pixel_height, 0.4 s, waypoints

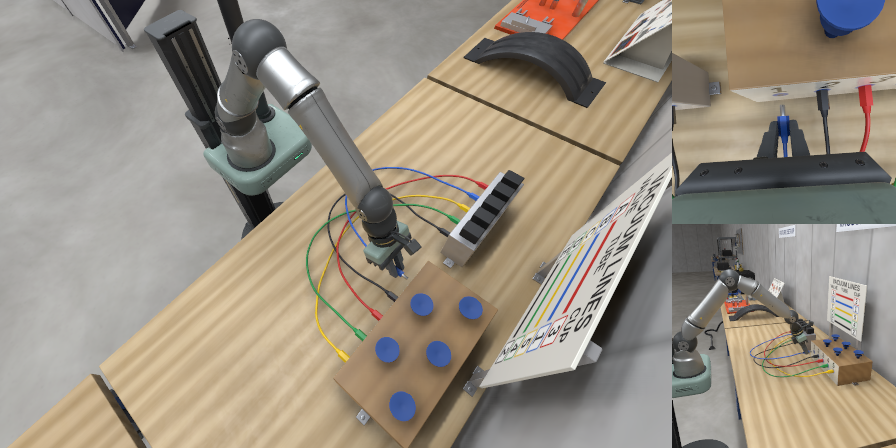R 108 757 310, 28 93 -26, -68 0 -74, 16. Base. Camera 822, -5 86 51, 100 6 0

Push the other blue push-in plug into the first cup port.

R398270063500500500484 B500501500
